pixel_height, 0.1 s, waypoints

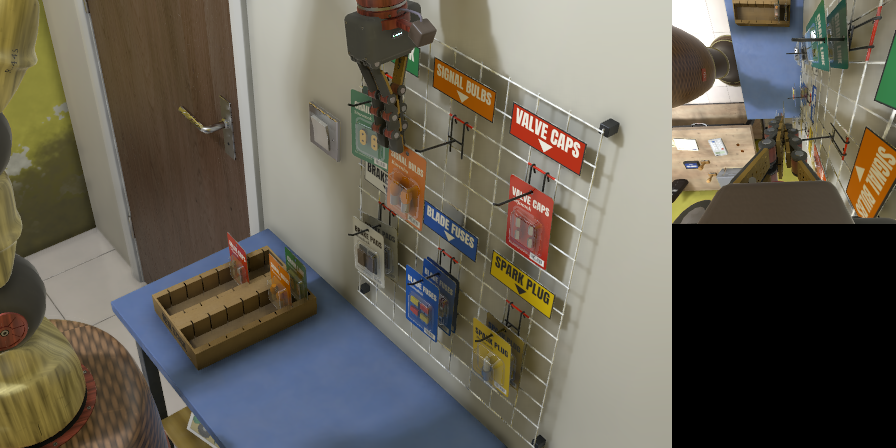R 73 671 1004, 10 99 -14, 80 0 61, 0. Base. Camera 1249, -1 64 77, 100 1 0

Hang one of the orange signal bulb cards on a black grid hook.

R397133578500500500501 B500500500
